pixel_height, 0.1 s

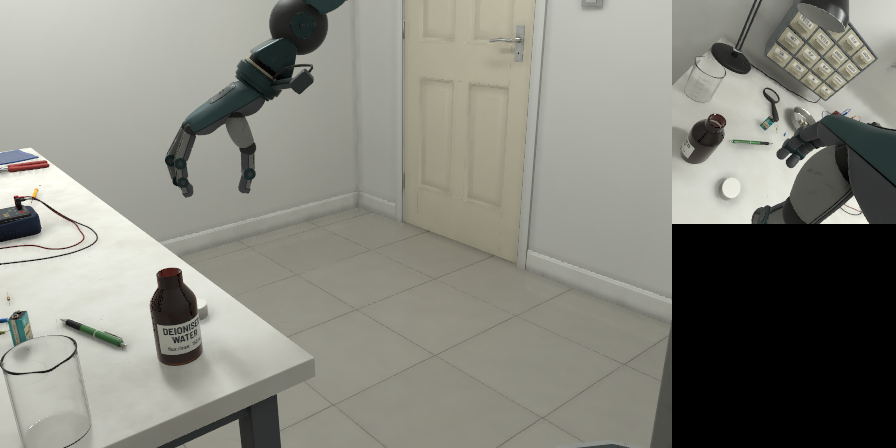R -170 231 799, -6 100 -2, -98 -6 -21, 59, tips 15 10 124, 24 84 125, 6 84 125. Camera 417, -1 34 94, 100 4 0

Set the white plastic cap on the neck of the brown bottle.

R188186190501498497501t500500500i500500500
